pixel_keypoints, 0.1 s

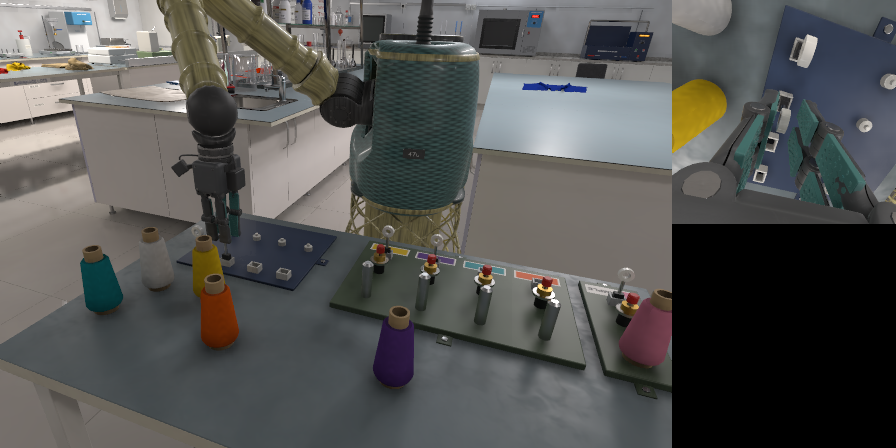R -224 11 826, -3 90 42, 34 -39 85, 22. Camera 455, 3 -90 -43

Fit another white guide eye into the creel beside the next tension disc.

R382428505381519505393507505
